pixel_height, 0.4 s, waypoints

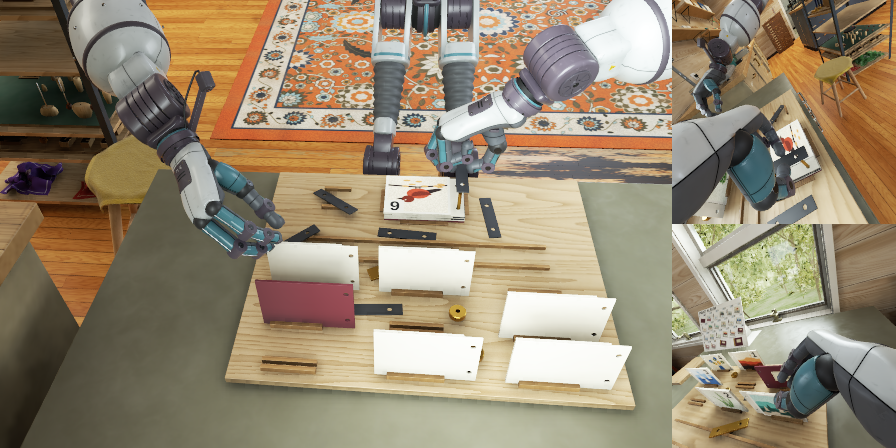R -132 630 640, 77 64 -9, -12 0 -99, 16, tips 21 40 153, 30 76 154, 6 76 155. L 178 689 819, -3 100 -1, 100 3 -4, 6, tips 25 -39 134, 27 -74 135, 9 -56 79. Base. Camera 772, -4 70 71, 100 5 0

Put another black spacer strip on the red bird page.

R268228142500500500501t500500500i500500500m500500499 L459177072500500500494t501491496i502509496m500500500 B501500500
